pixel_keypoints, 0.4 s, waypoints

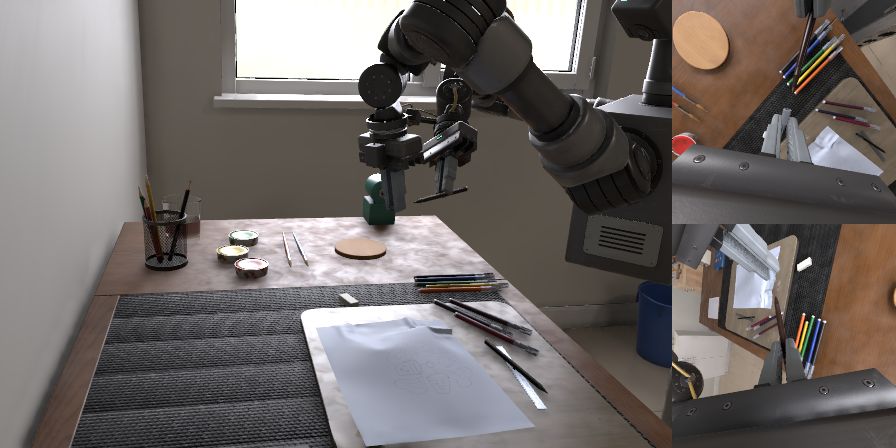R 203 -66 1204, -17 87 -47, -53 32 78, 7. L 104 -37 1121, 13 93 35, 64 19 -75, 9. Camera 469, 4 -95 -31

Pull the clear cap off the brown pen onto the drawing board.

R610396498598477515592479511 L544421443551525455540523443
